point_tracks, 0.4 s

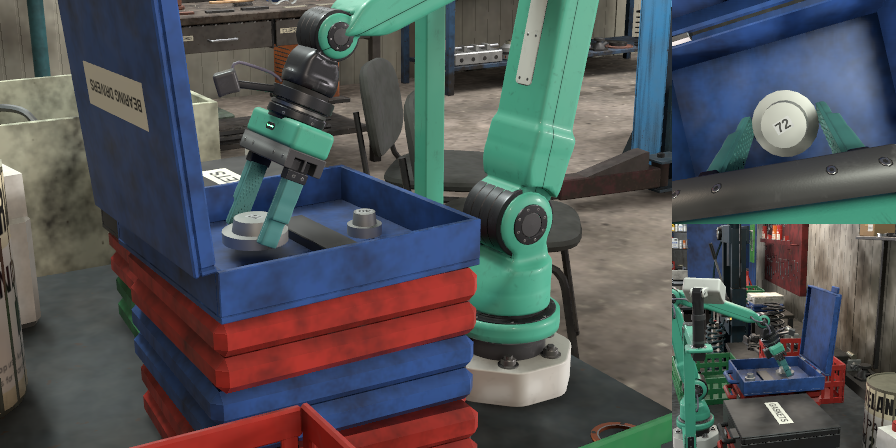R -89 2 1125, -36 93 7, -49 -25 84, 71. Camera 601, -2 -95 -30
0: (292.9, 120.2, 1.117)
1: (270.9, 235.5, 1.087)
2: (235.5, 214.0, 1.163)

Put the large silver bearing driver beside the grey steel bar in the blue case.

0: (291.6, 135.7, 1.116)
1: (267.8, 250.2, 1.091)
2: (236.0, 230.2, 1.158)
